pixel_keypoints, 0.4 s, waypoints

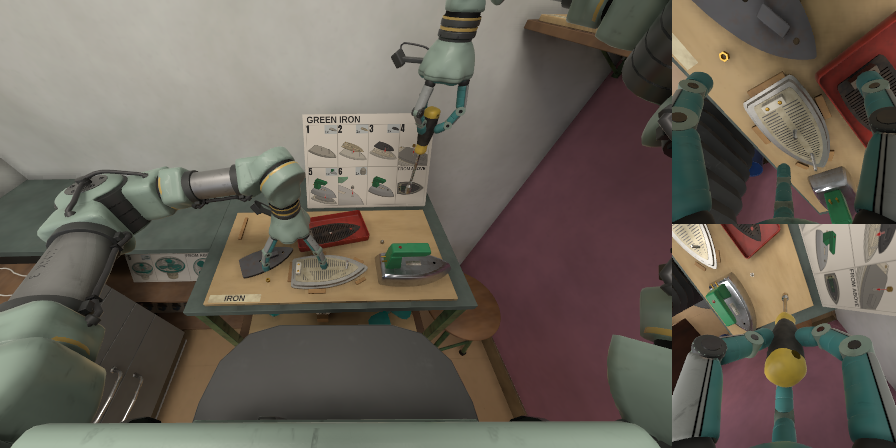R 203 -216 492, 0 67 74, 79 -46 41, 25, tips 0 -20 144, 18 10 144, -17 10 144. L -101 70 569, 0 66 75, -4 -75 66, 142, tips 0 82 147, 70 -40 147, -69 -40 147. Base. Camera 560, 0 -67 -75

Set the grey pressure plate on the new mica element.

R611254499586355506595349493t499520489i463484471m538485471 L449491502458510485456573521t500485500i483510500m517509500 B500500500
